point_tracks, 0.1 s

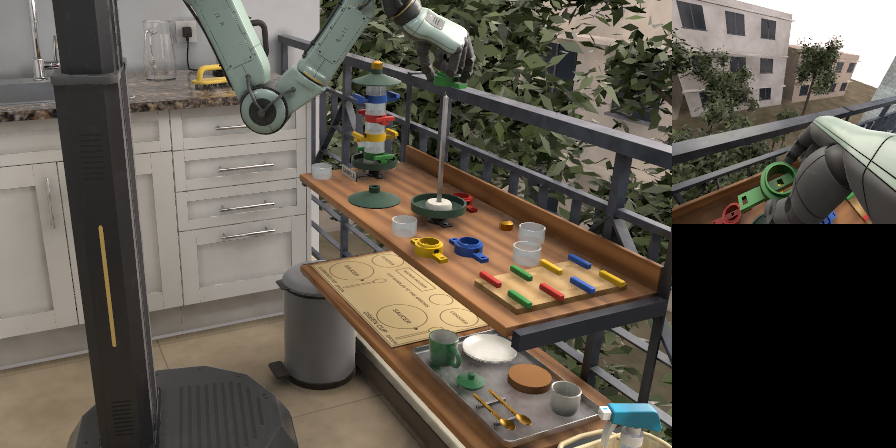R 238 -317 1493, 16 68 71, 93 14 -34, 31, tips 19 22 149, 20 91 150, 8 54 76, -13 51 68. Base. Camera 570, 1 -93 -36
0: (443.6, 24.7, 1.407)
1: (434.5, 73.7, 1.502)
2: (458.3, 75.3, 1.484)
3: (0.019, 0.022, 0.149)
4: (0.020, 0.091, 0.150)
5: (0.008, 0.054, 0.076)
6: (-0.013, 0.051, 0.068)
base: (0.000, 0.000, 0.000)

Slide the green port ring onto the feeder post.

0: (443.0, 28.9, 1.411)
1: (437.1, 77.7, 1.503)
2: (453.8, 78.9, 1.490)
3: (0.021, 0.041, 0.145)
4: (0.022, 0.072, 0.147)
5: (0.008, 0.053, 0.076)
6: (-0.013, 0.051, 0.067)
